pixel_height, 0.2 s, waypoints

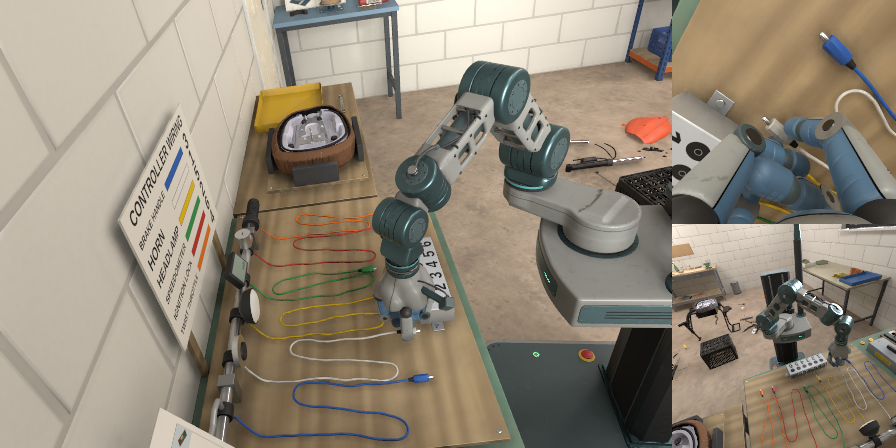R 46 745 627, 0 100 0, -100 0 4, 0, tips 0 18 133, 13 0 159, 0 -20 97, -15 0 160. Base. Camera 790, -7 60 80, 99 12 0

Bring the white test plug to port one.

R406323054500498500500t500507494i490500495m500496501r511500495 B500500500
